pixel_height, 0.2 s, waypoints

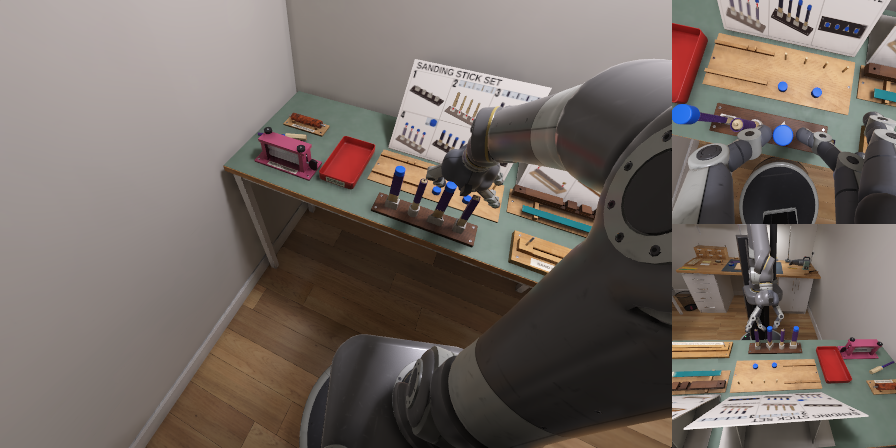R 305 541 508, 13 89 44, 96 -1 -27, 33, tips 0 -29 175, 30 108 170, 0 27 178, -30 110 169. Base. Camera 714, 0 82 58, 100 0 0

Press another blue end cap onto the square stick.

R452185171498500500502t500499501i500514490m500501500r500512490 B500500500
